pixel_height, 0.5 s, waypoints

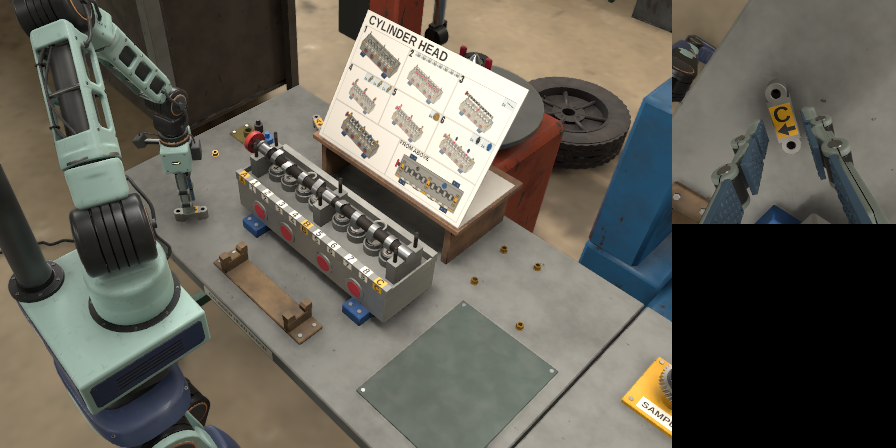R -346 1062 1133, 0 100 0, -12 0 99, 36. Base. Camera 1120, 0 71 70, 100 0 0

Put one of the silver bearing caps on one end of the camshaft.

R189205037 B500500500
